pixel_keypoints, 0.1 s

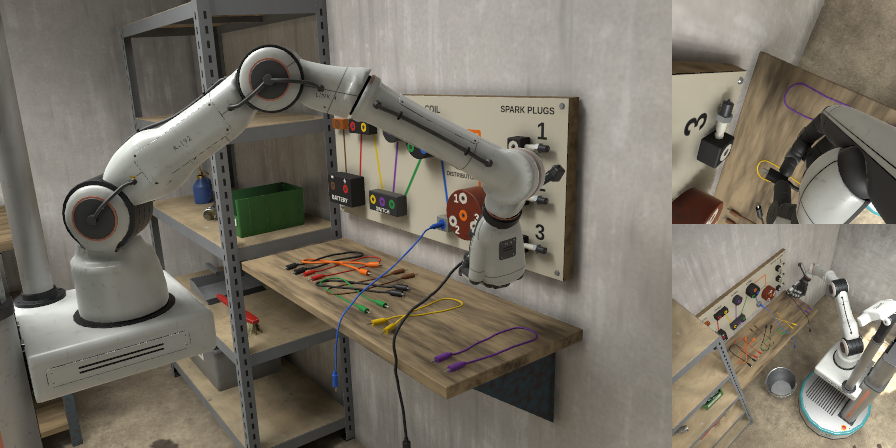R 289 65 1231, -21 8 98, 27 96 -2, 0, tips 25 50 154, 26 79 156, 9 64 89, -15 62 79, -32 60 72. Base. Camera 1315, -7 -96 -26

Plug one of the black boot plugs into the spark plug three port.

R668544500639539500642553500t506525487i504478485m500500500r500500500l501500499 B500500500
